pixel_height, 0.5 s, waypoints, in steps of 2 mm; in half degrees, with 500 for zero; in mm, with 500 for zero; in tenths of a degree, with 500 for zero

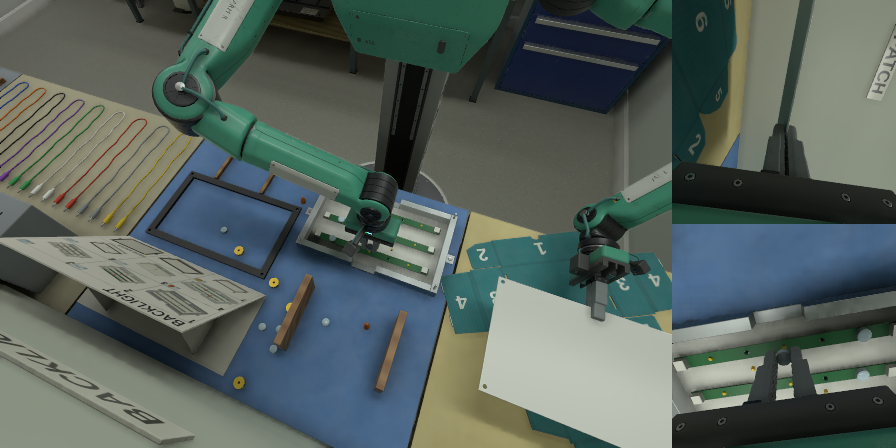R 58 736 354, 0 100 0, -93 0 38, 16. L 469 653 165, -37 0 -93, 1 -100 0, 1. Base. Camera 1549, -3 87 49, 100 3 0

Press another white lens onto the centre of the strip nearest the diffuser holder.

R369246401501501500485 L595313448500501500499 B500500500
